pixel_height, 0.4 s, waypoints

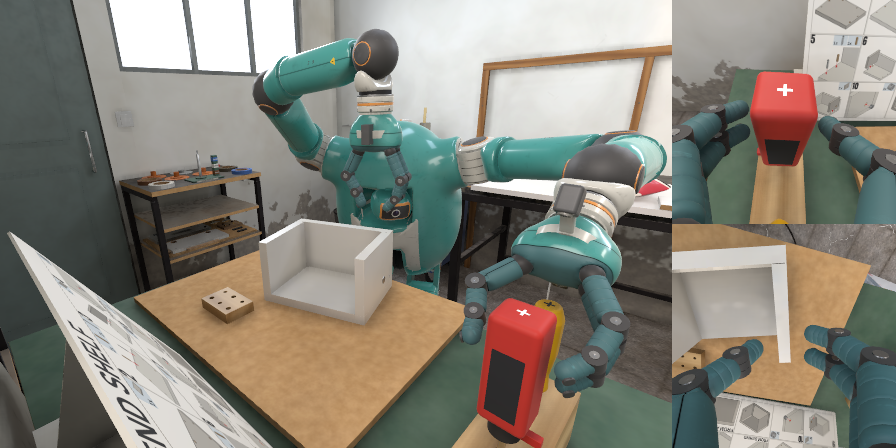R 65 164 609, 1 100 0, 90 -1 -44, 36, tips 0 -27 145, 12 26 146, -12 26 147. L 151 204 254, -62 50 -60, -70 0 72, 61, tips 0 40 145, 12 -38 146, -12 -38 146. Base. Camera 391, -1 32 95, 100 3 0

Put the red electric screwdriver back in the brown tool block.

R374199227500500500501t500499500i500500500m500500500 L526294240500500500501i500500500m500500500 B500500500
